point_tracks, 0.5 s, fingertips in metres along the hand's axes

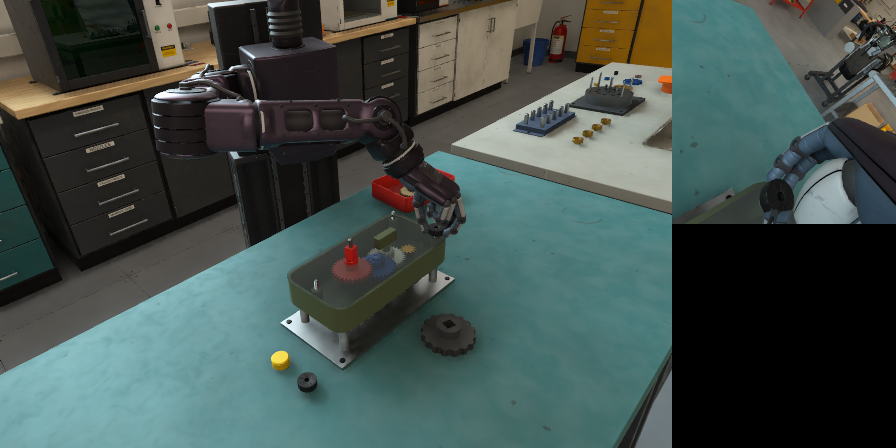R 162 5 774, 5 86 51, 95 11 -29, 18, tips 8 24 104, 21 53 105, 6 56 105, -8 33 49, -18 33 45. Camera 518, -6 -86 -51
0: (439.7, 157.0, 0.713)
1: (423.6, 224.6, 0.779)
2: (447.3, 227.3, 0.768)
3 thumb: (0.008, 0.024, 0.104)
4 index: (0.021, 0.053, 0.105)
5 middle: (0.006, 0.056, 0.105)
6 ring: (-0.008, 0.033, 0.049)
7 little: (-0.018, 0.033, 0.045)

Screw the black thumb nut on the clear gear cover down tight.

0: (439.1, 157.3, 0.711)
1: (433.1, 223.2, 0.781)
2: (437.3, 229.7, 0.763)
3 thumb: (0.019, 0.044, 0.097)
4 index: (0.019, 0.044, 0.102)
5 middle: (0.005, 0.042, 0.100)
6 ring: (-0.008, 0.034, 0.048)
7 little: (-0.018, 0.035, 0.043)
